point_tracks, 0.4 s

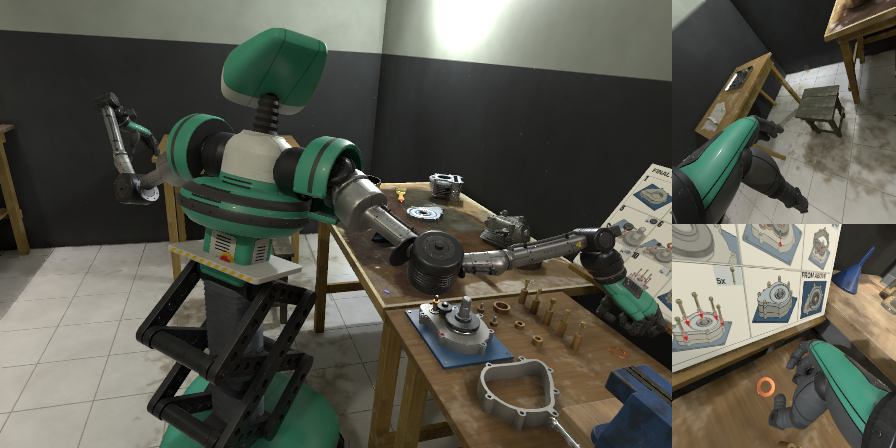R 611 222 885, 8 83 55, 72 33 -61, 25, tips 16 19 106, 16 75 107, 6 43 74, -10 40 66, -21 39 60. L -699 -246 1522, -6 92 39, -50 31 -81, 96, tips 15 12 123, 21 -106 124, 4 -106 125, -13 -107 122, -28 -104 102. Base. Camera 581, 6 -92 -39
0: (641.7, 285.2, 0.820)
1: (611.4, 322.8, 0.899)
2: (635.8, 333.0, 0.871)
3: (0.016, 0.019, 0.106)
4: (0.016, 0.075, 0.107)
5: (0.006, 0.043, 0.074)
6: (-0.010, 0.040, 0.066)
7: (-0.021, 0.039, 0.060)
10: (138.8, 122.0, 1.475)
11: (128.7, 158.4, 1.475)
12: (156.5, 152.6, 1.568)
13: (0.015, 0.012, 0.123)
14: (0.021, -0.106, 0.124)
15: (0.004, -0.106, 0.125)
16: (-0.013, -0.107, 0.122)
17: (-0.028, -0.104, 0.102)
base: (0.000, 0.000, 0.000)

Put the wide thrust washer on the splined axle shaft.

0: (633.5, 312.5, 0.849)
1: (605.7, 347.0, 0.928)
2: (628.8, 357.4, 0.900)
3: (0.015, 0.020, 0.106)
6: (-0.010, 0.040, 0.065)
7: (-0.021, 0.039, 0.059)
10: (138.7, 122.1, 1.474)
11: (128.6, 158.5, 1.475)
12: (156.4, 152.6, 1.568)
